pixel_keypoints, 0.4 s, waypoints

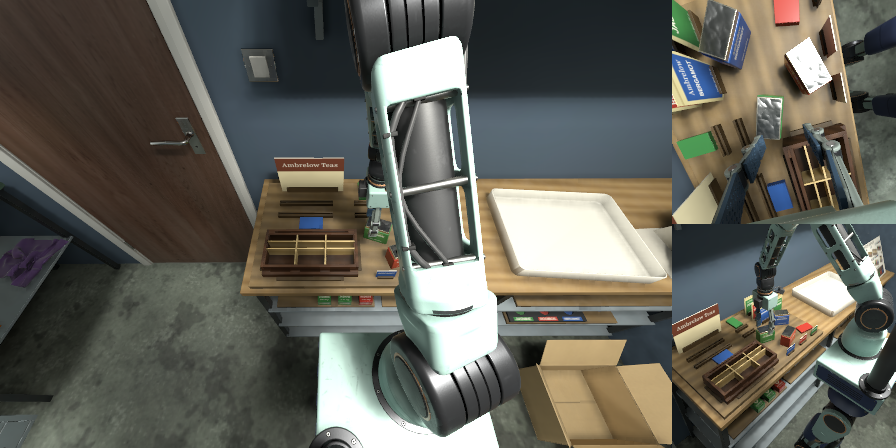R 111 -8 797, 0 57 82, -1 82 -57, 66. Base. Head 0 55. Camera 1581, 0 -57 -82

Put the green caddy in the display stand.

R547452520545473519539508516 B500500500
